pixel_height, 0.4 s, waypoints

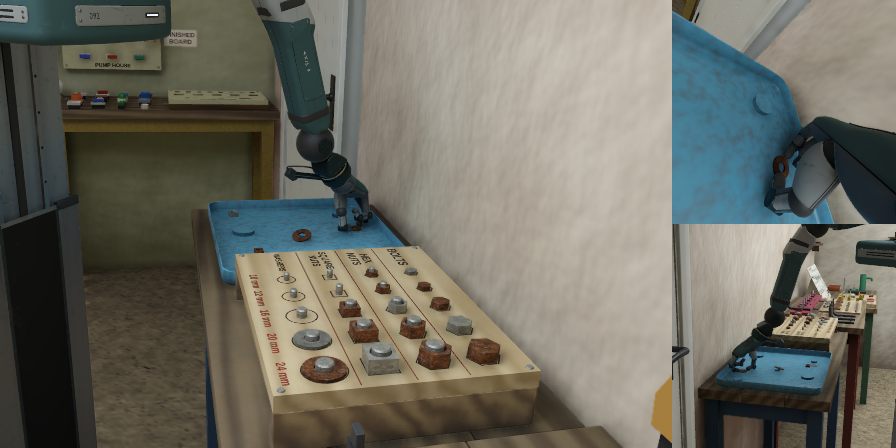R 65 485 1391, 16 98 -13, 63 0 78, 14, tips 17 25 107, 18 65 107, 7 44 74. Base. Camera 486, 1 32 95, 100 -5 0

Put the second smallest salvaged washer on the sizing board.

R355227007500500500496t501503498i501496499m500500497 B500500500
